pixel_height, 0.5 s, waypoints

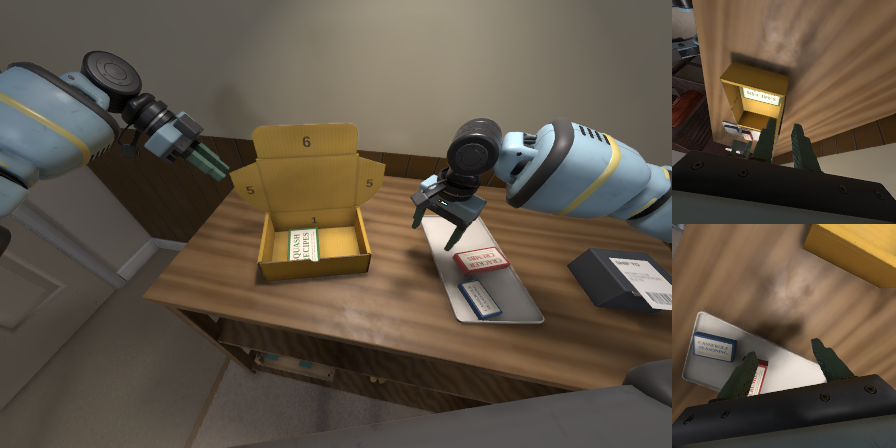R 218 377 337, 0 100 2, -65 -1 76, 74. L -259 277 434, 57 82 1, -9 5 99, 23. Base. Head -7 46. Camera 481, 0 72 70, 100 0 0

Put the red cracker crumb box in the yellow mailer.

R486245072500553501496 L219170205
